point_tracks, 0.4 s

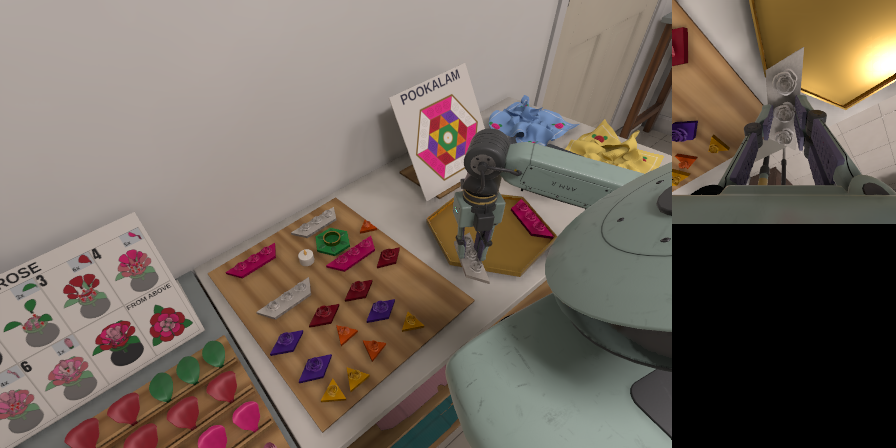R 294 55 873, 11 72 68, 99 -12 -4, 27. Base. Camera 761, -12 -72 -68
0: (476.9, 206.6, 0.792)
1: (459.1, 249.3, 0.874)
2: (480.9, 246.8, 0.872)
base: (0.000, 0.000, 0.000)

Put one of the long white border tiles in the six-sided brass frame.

0: (500.4, 198.9, 0.800)
1: (486.4, 239.9, 0.884)
2: (496.8, 240.8, 0.879)
